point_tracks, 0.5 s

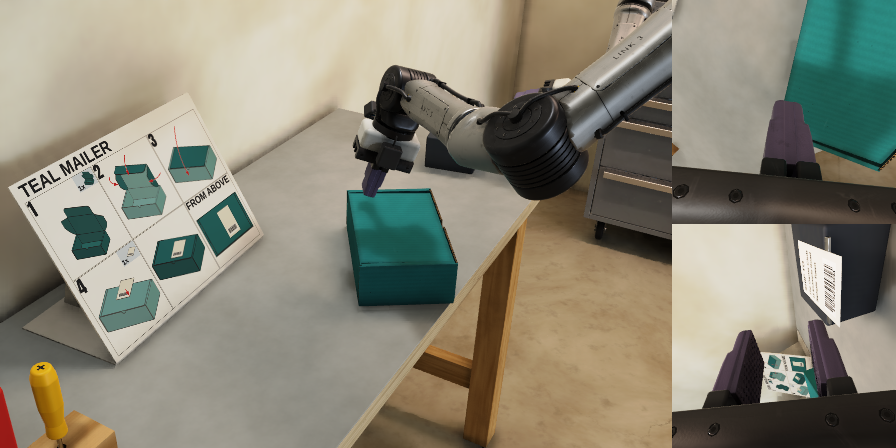R 399 -248 1679, -91 5 42, 24 88 41, 40. L 57 -64 1308, -33 83 46, 94 25 22, 0. Base. Camera 778, 1 -86 -50
0: (579.5, 100.9, 1.629)
1: (519.4, 94.1, 1.667)
2: (523.3, 120.4, 1.691)
10: (395.1, 120.8, 1.253)
11: (374.7, 186.1, 1.310)
12: (363.6, 183.0, 1.306)
base: (0.000, 0.000, 0.000)

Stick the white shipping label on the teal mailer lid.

0: (572.8, 113.4, 1.648)
1: (513.6, 106.4, 1.686)
2: (517.5, 132.2, 1.710)
